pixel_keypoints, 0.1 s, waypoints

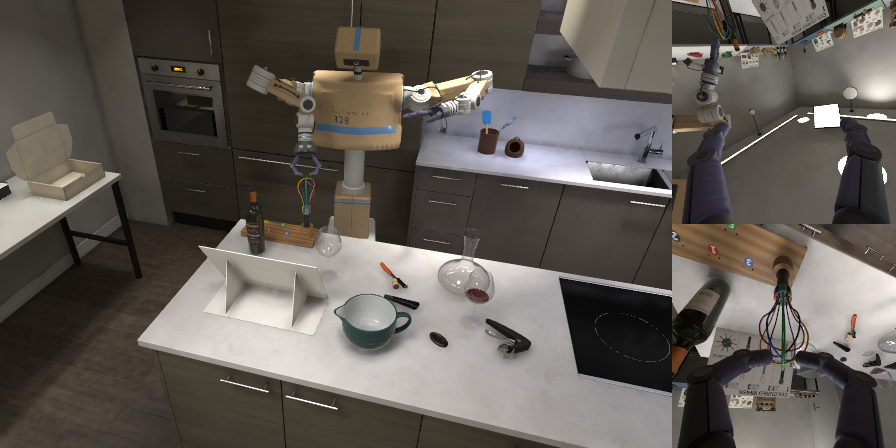R -124 -196 1964, 2 100 3, 100 -2 1, 23, tips 0 -20 130, 0 19 130. L 318 -413 1844, -86 32 -40, 49 30 -82, 126, tips 0 75 146, 0 -74 147. Base. Camera 1190, 2 -85 -53

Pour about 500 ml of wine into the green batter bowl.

R469386500463429500476428500t500500500i500501500 L603331500 B500500500
